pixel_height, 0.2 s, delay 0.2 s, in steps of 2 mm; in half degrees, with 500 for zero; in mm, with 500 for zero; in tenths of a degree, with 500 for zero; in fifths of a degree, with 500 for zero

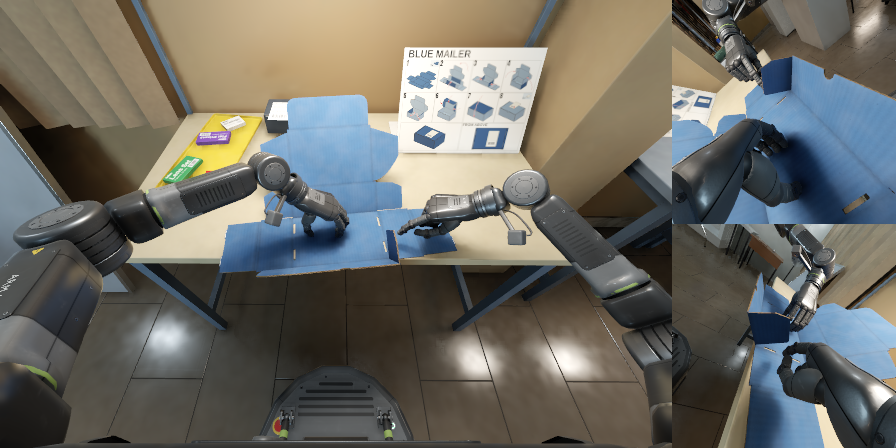R 220 519 357, -19 98 4, -96 -20 21, 0, tips 33 78 95, 29 109 121, 5 41 64, -10 38 59, -22 37 54. L -30 537 377, 0 100 0, -100 0 -1, 54, tips 16 -12 124, 21 -81 125, 4 -81 125, -12 -82 122, -27 -84 109. Base. Head 0 49. Camera 1334, 0 80 60, 100 0 0

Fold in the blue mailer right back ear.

R435215396505508519500t500501500i500500500m500500500r500500500l500500500 L323234394500500500498t500498500i500501500m500499500r500500500l500500500 B500500500
